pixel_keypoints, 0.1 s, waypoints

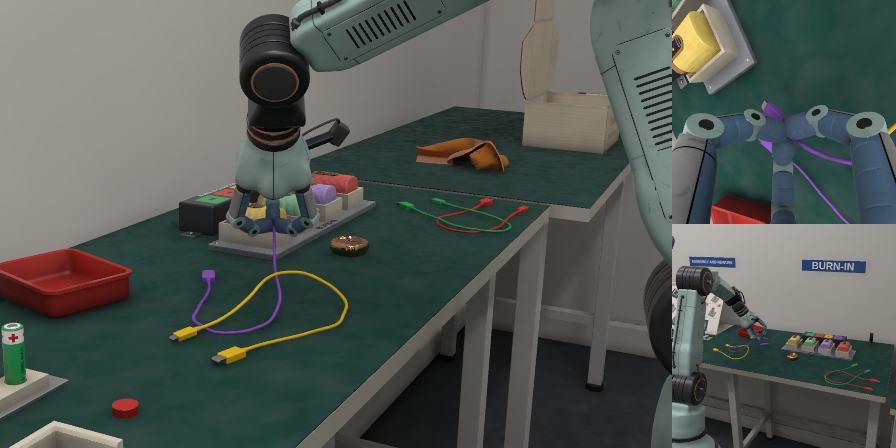R -78 4 1168, -5 69 72, 5 72 -69, 0, tips 0 -5 132, 8 4 133, -8 3 133. Base. Camera 381, 3 -97 -26

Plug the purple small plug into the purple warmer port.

R452346522460455516456477508t500513489i479488479m521489481 B499500500
